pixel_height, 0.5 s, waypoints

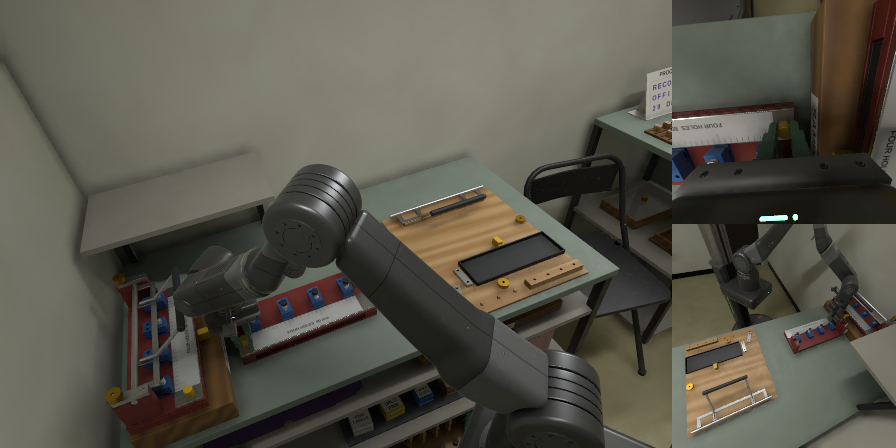R -292 789 580, 0 100 0, -93 0 -36, 17. Base. Camera 851, -6 63 77, 99 10 0

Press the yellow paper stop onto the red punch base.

R244342050500500500484 B500500500
